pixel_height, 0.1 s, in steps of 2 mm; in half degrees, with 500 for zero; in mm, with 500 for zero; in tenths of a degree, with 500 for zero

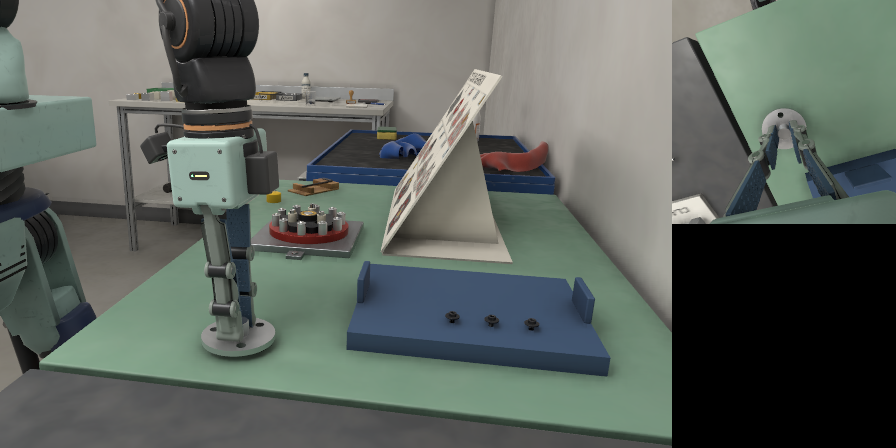R -98 254 526, 5 100 -1, 23 0 97, 21. Base. Camera 1137, 1 29 96, 100 -2 0

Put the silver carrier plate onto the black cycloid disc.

R233283458500500500490
